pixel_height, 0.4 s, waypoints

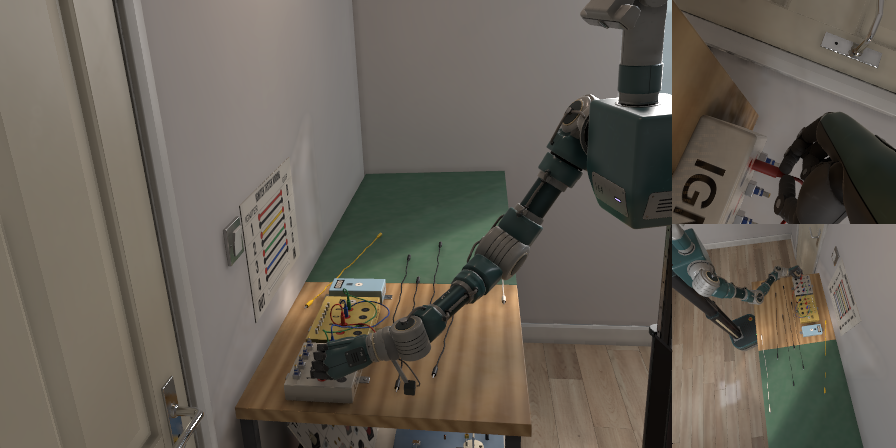R -104 779 1250, -66 35 67, -72 -3 -69, 0, tips 14 38 105, 19 53 108, 7 45 63, -10 43 56, -22 42 51. Base. Camera 851, -3 34 94, 100 8 0

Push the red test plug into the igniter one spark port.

R319369057500500499500t506518489i504482487m500499500r500500500l500500500 B500500500
